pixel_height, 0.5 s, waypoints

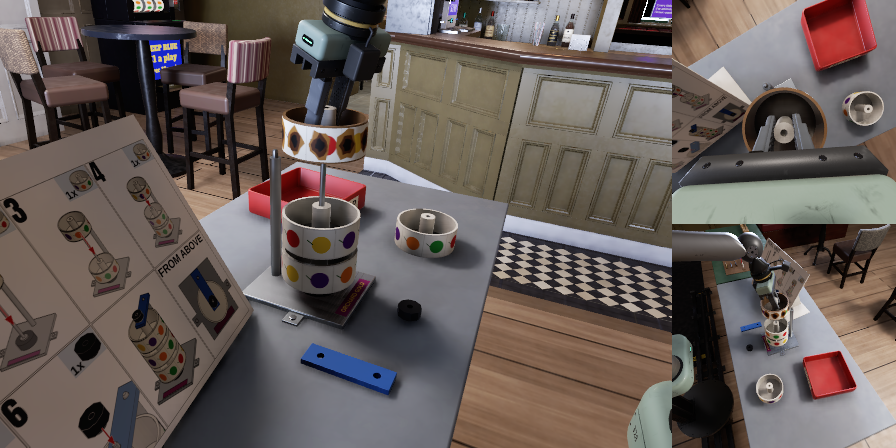R -10 149 594, -21 95 22, 73 0 69, 24. Camera 410, 2 45 89, 100 -5 0

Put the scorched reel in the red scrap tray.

R318102269500500500490
